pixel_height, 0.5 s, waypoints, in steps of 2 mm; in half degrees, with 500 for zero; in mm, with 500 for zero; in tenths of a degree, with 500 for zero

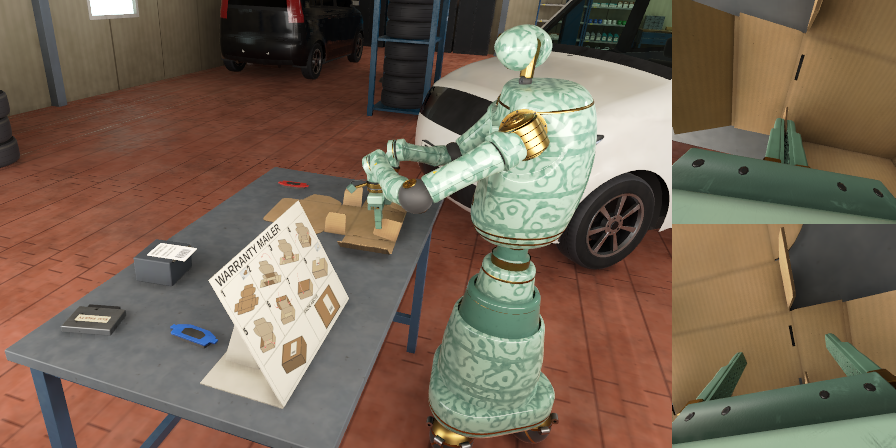R 180 724 1762, -28 96 7, 24 0 97, 110. L 170 712 1523, 11 99 -3, 24 0 97, 3. Base. Camera 1571, 2 43 90, 100 -4 0

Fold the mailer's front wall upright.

R382204411504500516500 L378224428500500500502 B500500500
